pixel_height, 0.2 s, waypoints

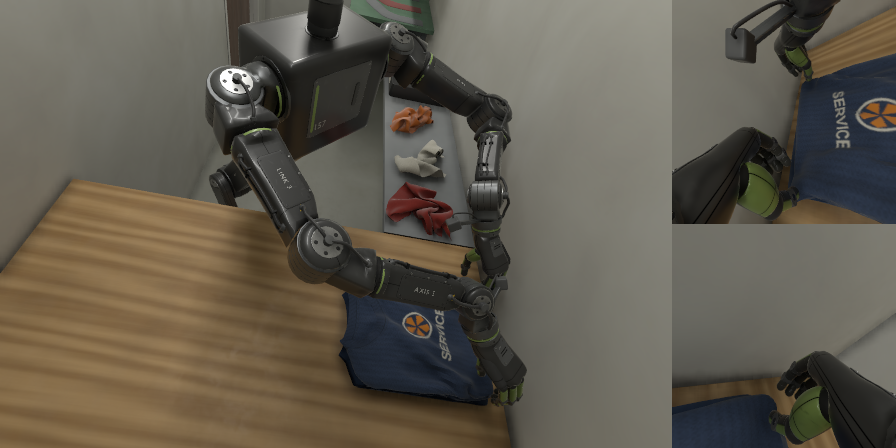R 451 709 180, 15 98 -16, 67 -22 -71, 28, tips 15 25 124, 21 68 126, 4 68 125, -13 68 121, -27 71 109. L 461 706 413, 1 100 0, -51 0 86, 28, tips 15 -25 124, 21 -68 125, 4 -68 125, -12 -69 121, -28 -71 110. Base. Camera 827, 14 79 60, 99 -17 0

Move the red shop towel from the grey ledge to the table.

R492378124500500500501t500500500i500500500m500500500r500500500l500500500 L470277126500500500501t500500500i500500500m500500500r500500500l500500500 B500500500
